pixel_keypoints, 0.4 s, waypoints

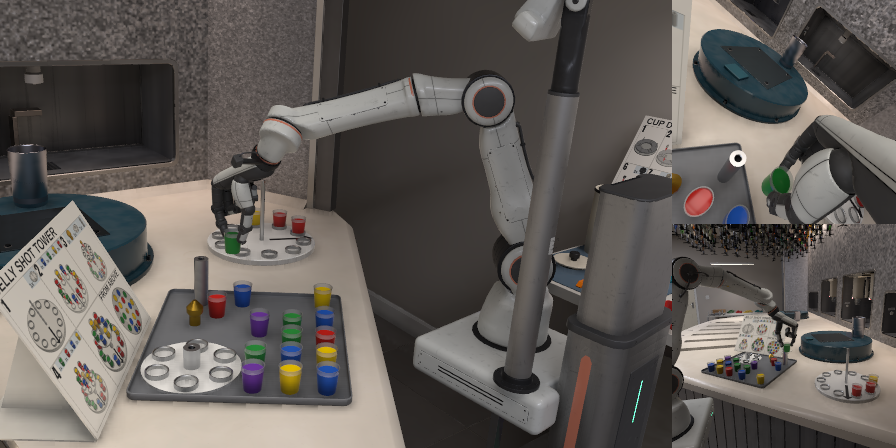R -234 18 1600, -6 95 32, -74 -25 62, 20, tips 21 37 177, 21 94 178, 9 64 89, -15 61 79, -31 60 72. Camera 719, 6 -94 -33

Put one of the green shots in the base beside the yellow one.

R392411583394483585389479579t501511497i501489497m500499501r500500500l501500500
